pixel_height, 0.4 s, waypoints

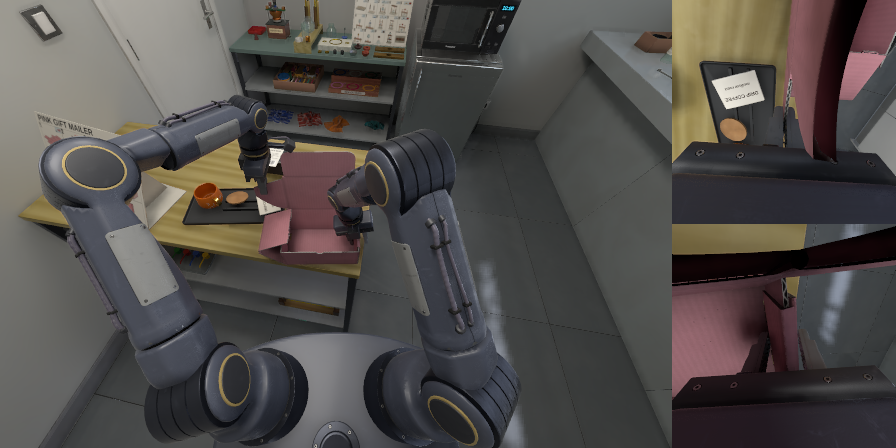R 74 686 426, 23 97 0, 97 -23 1, 35. L -209 533 504, -5 100 -7, 1 -7 -100, 2. Base. Head 0 54. Camera 716, 0 81 58, 100 0 0

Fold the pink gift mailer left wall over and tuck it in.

R358240026500500500500 L262193183510501501498 B500500500 E500499
